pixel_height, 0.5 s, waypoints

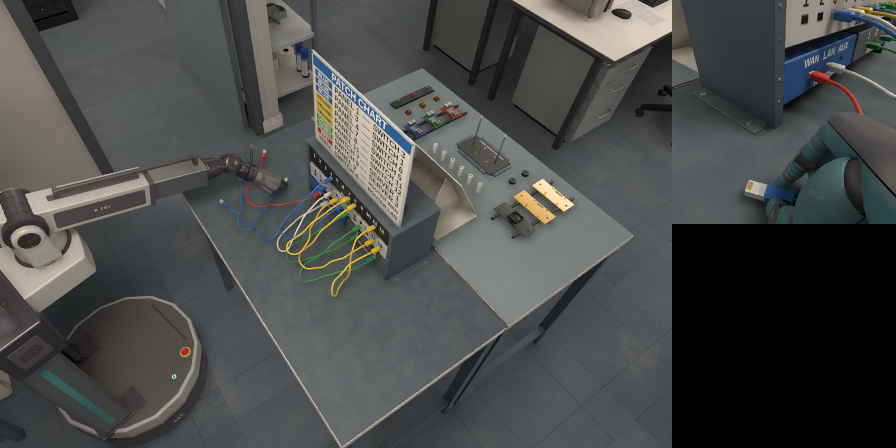R -203 1386 1217, 32 81 48, 83 0 -56, 0, tips 14 39 120, 16 62 122, 7 33 70, -8 28 64, -17 31 56. Base. Camera 1400, 0 80 59, 100 0 0

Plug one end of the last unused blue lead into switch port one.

R283179098495527503500t505523489i504475491m500500500r500500499l500500500 B500500500
